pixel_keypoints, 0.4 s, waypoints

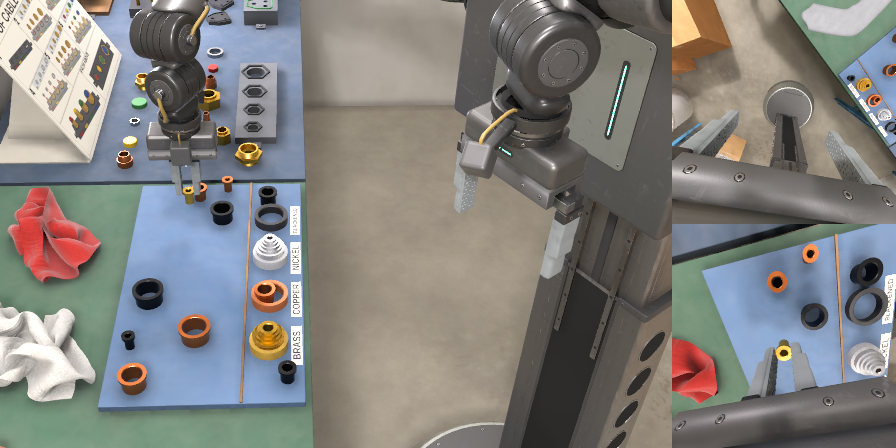R -255 -65 1485, -2 76 65, 100 -2 6, 19. L 170 6 856, -2 76 65, -60 -53 60, 110. Camera 1020, 2 -76 -65

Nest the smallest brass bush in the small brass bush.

R383436416380525420398524420 L688358500624458500718562500
